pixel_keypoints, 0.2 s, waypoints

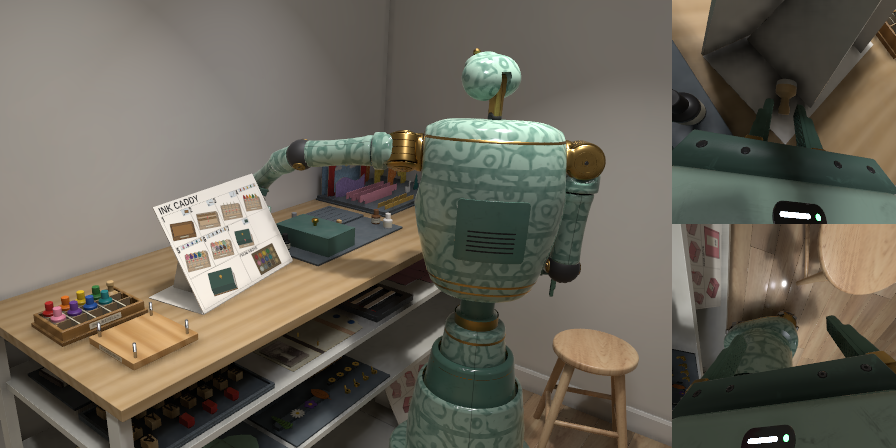R 678 231 2094, -2 95 32, 99 7 -15, 110. L -274 48 1948, -3 86 -52, -98 -13 -16, 29. Base. Camera 1573, 2 -95 -32

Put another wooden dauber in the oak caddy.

R699550500675596500714601500 L416485497405531496420534496 B500500500
